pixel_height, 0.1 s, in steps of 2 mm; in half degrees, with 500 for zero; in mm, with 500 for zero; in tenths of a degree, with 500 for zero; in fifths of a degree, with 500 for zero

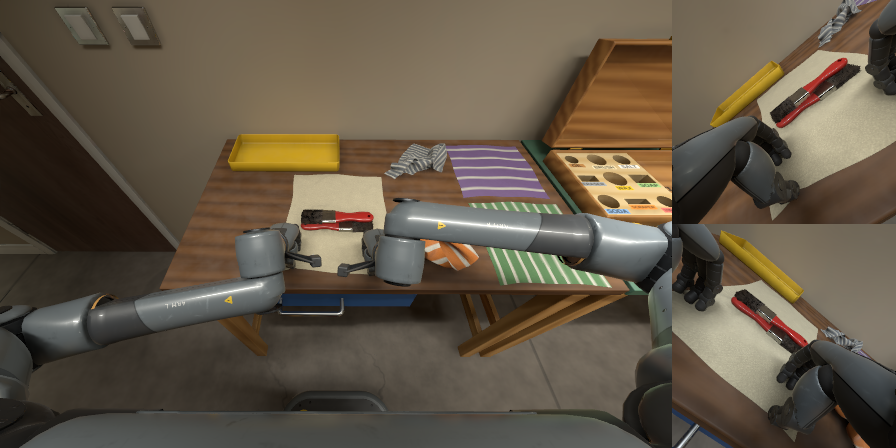R 83 549 315, -1 100 2, 0 -2 100, 32, tips 16 21 124, 26 69 125, 6 70 124, -15 70 121. L -106 549 332, 0 100 2, 0 2 -100, 31, tips 16 -22 124, 26 -70 125, 6 -70 125, -15 -70 121. Base. Head 0 52. Camera 1416, 0 79 62, 100 0 0

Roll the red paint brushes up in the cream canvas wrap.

R369259432500500500484t502517496i499493498m500497499r500496500 L292253433500500500475t502478494i499511497m500506498r500505500 B500500500 E501500
